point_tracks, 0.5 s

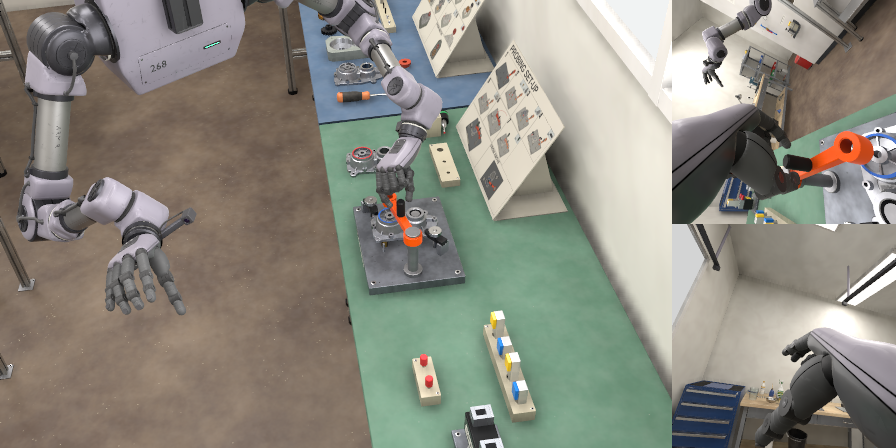R -265 121 1205, 44 84 -33, -27 -22 -94, 96, tips 15 -12 123, 26 105 124, 5 106 125, -16 106 122, -40 102 103. L 144 -56 1781, 22 95 21, 81 -30 50, 21, tips 15 -22 124, 23 -71 125, 5 -43 73, -11 -40 66, -27 -38 59. Base. Camera 1333, -7 -75 -66
0: (133.8, 236.2, 1.244)
1: (178.9, 307.0, 1.259)
2: (142.8, 297.2, 1.150)
3: (0.015, -0.012, 0.123)
4: (0.026, 0.105, 0.124)
5: (0.005, 0.106, 0.125)
6: (-0.016, 0.106, 0.122)
7: (-0.040, 0.102, 0.103)
10: (387.7, 146.8, 1.756)
11: (405.4, 196.0, 1.791)
12: (391.5, 201.0, 1.771)
13: (0.015, -0.022, 0.124)
14: (0.023, -0.071, 0.125)
15: (0.005, -0.043, 0.073)
16: (-0.011, -0.040, 0.066)
17: (-0.027, -0.038, 0.059)
base: (0.000, 0.000, 0.000)

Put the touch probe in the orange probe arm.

0: (133.8, 236.2, 1.244)
1: (179.0, 307.0, 1.259)
2: (142.9, 297.2, 1.150)
10: (385.9, 132.9, 1.741)
11: (403.8, 182.8, 1.776)
12: (389.6, 187.7, 1.756)
15: (0.005, -0.043, 0.074)
